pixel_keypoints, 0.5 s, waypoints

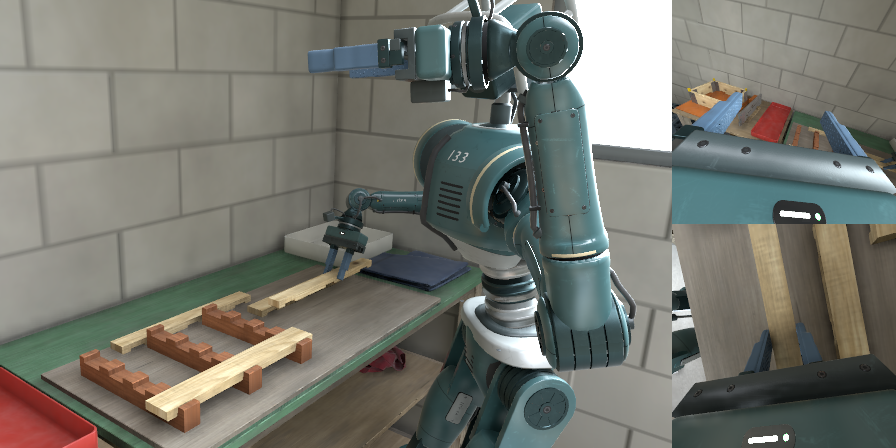R -5 132 1591, -31 94 -15, -81 -18 56, 33. L 7 -170 639, -93 -1 36, 36 -18 92, 110. Base. Camera 637, 4 -97 -26

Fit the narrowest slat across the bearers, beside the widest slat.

R468534393458607393445602390 L617247500 B500500500
